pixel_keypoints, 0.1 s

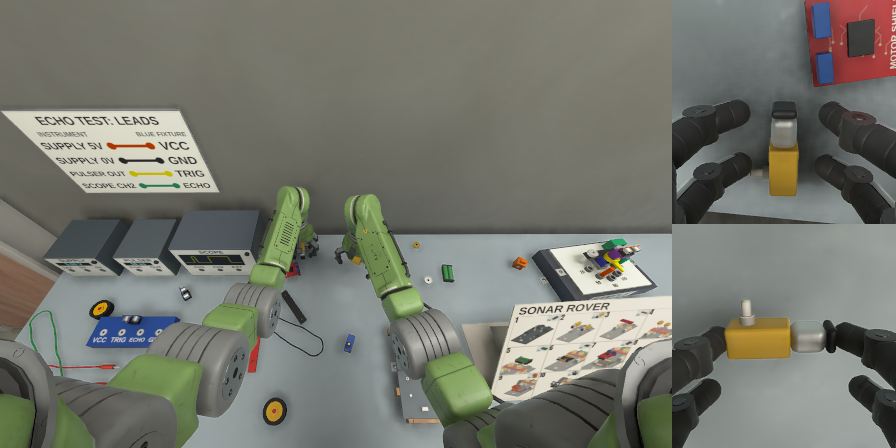R 66 126 830, 1 62 78, 85 41 -33, 59, tips 18 -38 147, 18 36 148, -18 50 147, -18 -50 147. L -118 95 914, 0 62 78, -99 9 -7, 40, tips 18 28 147, 18 -28 146, -18 -28 146, -18 28 146. Base. Head 0 52. Camera 1603, 0 -62 -79

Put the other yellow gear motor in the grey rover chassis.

R522526500511551497529565503t500513498i500484497m500500500r500500500 L462510506456542505476540506t500500500i500500500m500500500r500500500 B500500500
